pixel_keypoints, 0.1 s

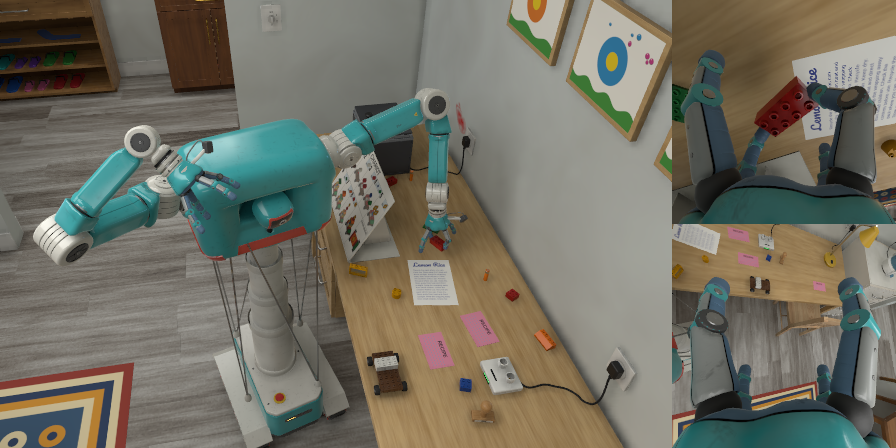R -267 -41 1250, 71 65 28, -43 71 -56, 126, tips 0 -73 123, 72 0 123, 0 72 123, -72 0 123. L 361 60 1950, 12 77 62, 54 47 -70, 56, tips 0 39 122, 76 0 121, 0 -31 122, -76 0 121. Base. Camera 1412, 1 -75 -67

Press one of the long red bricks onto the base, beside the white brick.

R341419500 L594487486604534485591523481t500463482i499500500m500546468r501500500 B500500500
